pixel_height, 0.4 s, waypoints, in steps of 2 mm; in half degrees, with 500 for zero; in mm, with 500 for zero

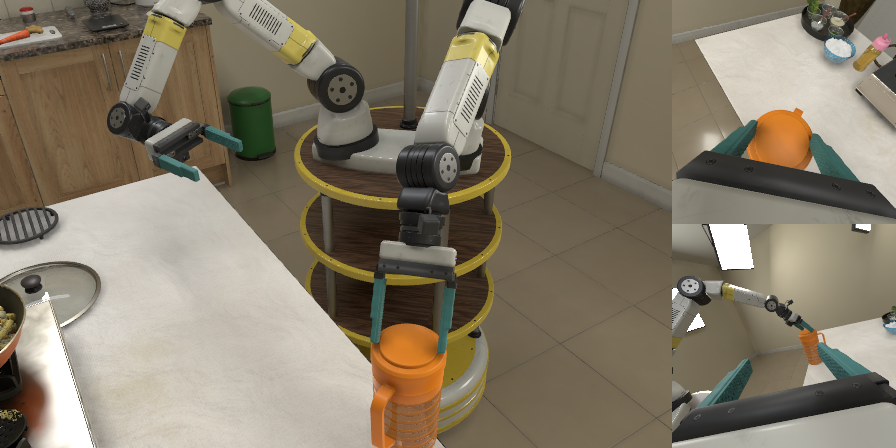R -259 549 1107, 80 7 -60, -60 11 -79, 110. L 85 658 697, -15 81 -57, -97 0 26, 89. Camera 1640, -2 54 84, 100 4 0

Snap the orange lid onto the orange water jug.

R214158546500500500500 L410314509500500500521
